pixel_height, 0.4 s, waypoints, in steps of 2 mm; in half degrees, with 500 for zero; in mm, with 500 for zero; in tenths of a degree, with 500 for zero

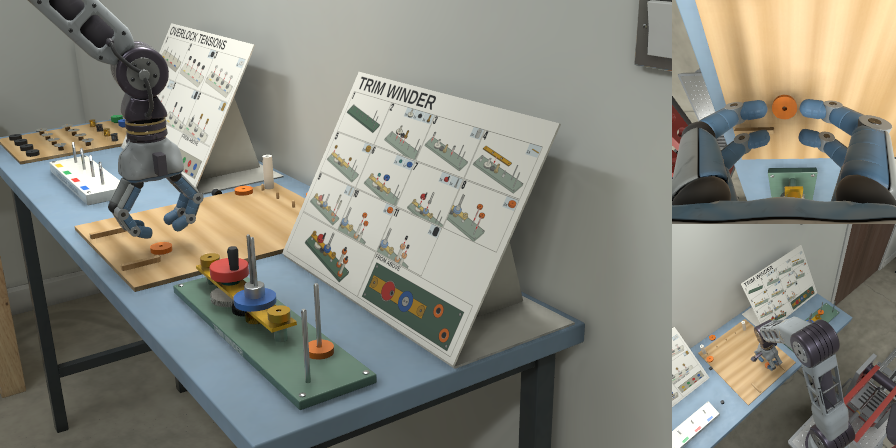R -295 474 1266, 0 100 0, 86 0 52, 32, tips 19 -24 131, 18 24 131, -18 24 131, -18 -24 131. Base. Camera 1335, -2 35 94, 100 4 0

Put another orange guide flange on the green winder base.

R161251413500500500501t500500500i500500500m500500500r500500500 B500500500
